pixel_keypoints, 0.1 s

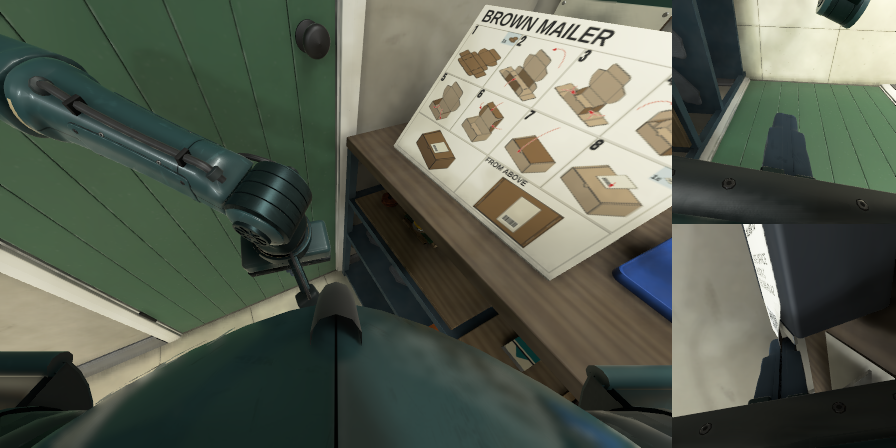R 382 -281 554, -43 -46 78, 13 82 56, 0. L -71 77 392, -5 46 89, -97 18 -15, 0. Base. Head 0 50. Camera 1123, 0 -64 -77

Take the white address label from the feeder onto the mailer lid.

R709334499654323501652332494 B500500500
